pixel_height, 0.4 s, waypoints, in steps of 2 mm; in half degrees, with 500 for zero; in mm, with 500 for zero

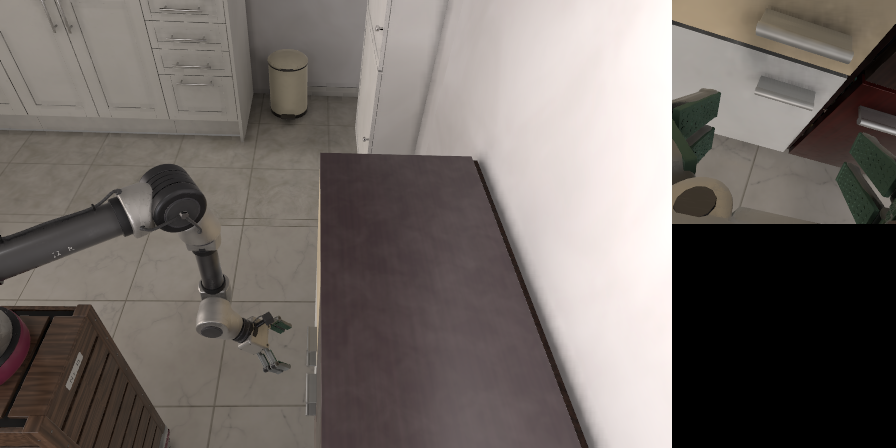R -83 1178 620, 72 70 5, 4 2 -100, 112. Camera 1684, 4 72 69, 100 -5 0

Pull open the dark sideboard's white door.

R300353235499502500501
